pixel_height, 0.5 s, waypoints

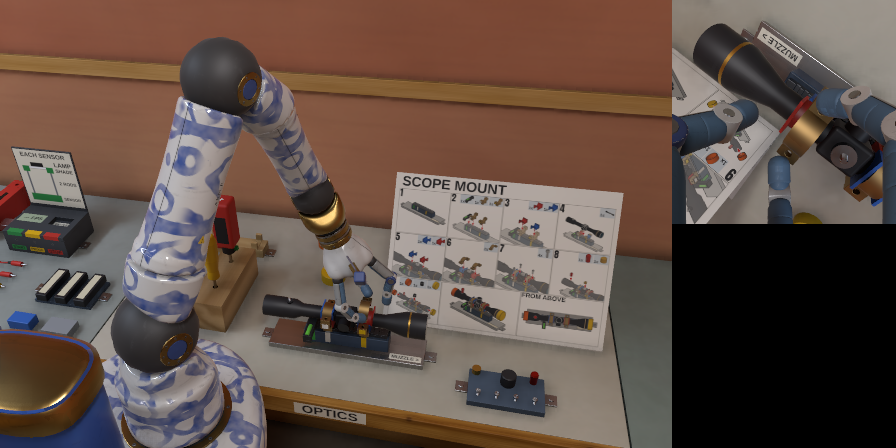R 42 794 886, 39 92 -6, -90 39 21, 50, tips 0 -28 145, 33 14 146, -32 14 146. Base. Camera 915, -2 57 82, 100 3 0

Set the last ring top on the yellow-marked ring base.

R372302119501500500485t500500500i488498497m511498498 B500500500
